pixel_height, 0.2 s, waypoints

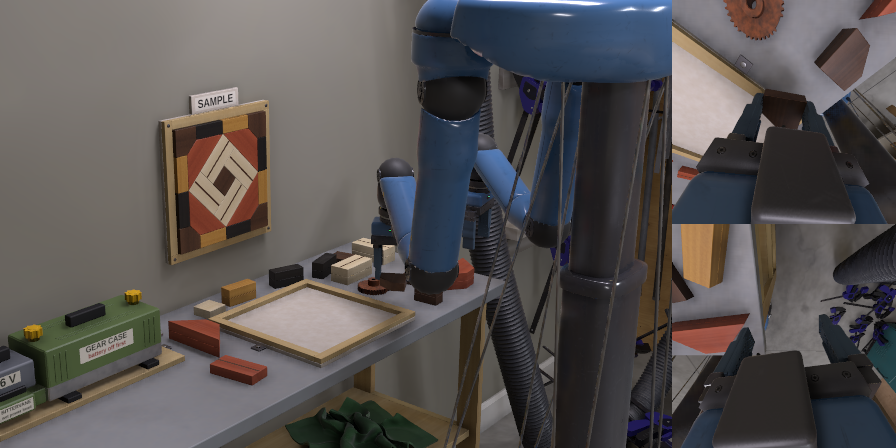R 345 779 2370, 0 100 1, 47 -1 88, 94. L 128 771 2094, 0 100 1, 99 0 -17, 56. Base. Camera 852, 0 30 95, 100 0 0

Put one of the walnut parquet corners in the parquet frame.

L390276081501517501490 B500500500
